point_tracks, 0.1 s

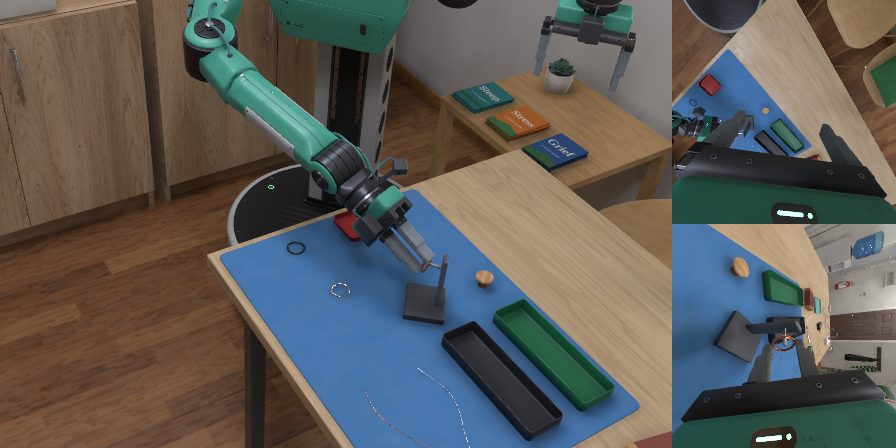R 139 60 1386, 65 75 -11, 37 -44 -82, 34. L 388 -241 1350, -7 76 65, 95 24 -18, 110. Camera 1039, 7 -76 -65
0: (371.0, 204.9, 1.399)
1: (411.6, 265.5, 1.408)
2: (426.2, 252.4, 1.364)
10: (595.6, 4.3, 1.272)
11: (616.5, 81.7, 1.339)
12: (535.3, 65.1, 1.362)

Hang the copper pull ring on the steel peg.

0: (377.1, 209.0, 1.401)
1: (422.1, 265.5, 1.396)
2: (427.6, 260.7, 1.379)
10: (595.4, 4.2, 1.272)
11: (616.3, 81.6, 1.339)
12: (535.1, 65.0, 1.362)
